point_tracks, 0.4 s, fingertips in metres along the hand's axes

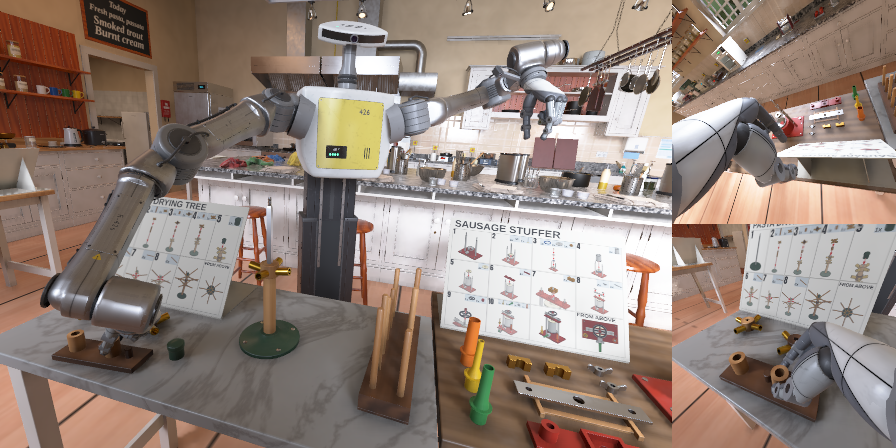R -452 240 639, -62 75 24, 5 -27 96, 12, tips 15 30 134, 17 69 135, 7 47 78, -11 44 69. L 531 -239 833, -6 96 27, -25 -28 93, 24, tips 14 -23 134, 17 -78 135, 7 -47 80, -11 -43 71. Base. Camera 471, 6 -96 -27
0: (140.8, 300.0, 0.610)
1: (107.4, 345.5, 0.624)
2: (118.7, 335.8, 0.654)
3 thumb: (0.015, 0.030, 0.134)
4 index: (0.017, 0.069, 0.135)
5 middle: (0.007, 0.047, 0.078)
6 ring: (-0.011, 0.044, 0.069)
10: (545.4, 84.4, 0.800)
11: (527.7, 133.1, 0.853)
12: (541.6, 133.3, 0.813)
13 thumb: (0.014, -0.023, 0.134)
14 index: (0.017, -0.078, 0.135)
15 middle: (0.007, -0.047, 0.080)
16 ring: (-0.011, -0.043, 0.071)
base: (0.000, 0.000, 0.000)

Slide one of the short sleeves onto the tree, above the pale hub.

0: (139.9, 291.7, 0.606)
1: (108.6, 335.9, 0.625)
2: (115.8, 329.9, 0.644)
3 thumb: (0.017, 0.052, 0.127)
4 index: (0.020, 0.049, 0.128)
5 middle: (0.007, 0.047, 0.074)
6 ring: (-0.011, 0.043, 0.065)
10: (545.3, 84.4, 0.800)
11: (527.7, 133.0, 0.853)
12: (541.7, 133.3, 0.813)
14 index: (0.016, -0.079, 0.135)
15 middle: (0.007, -0.047, 0.081)
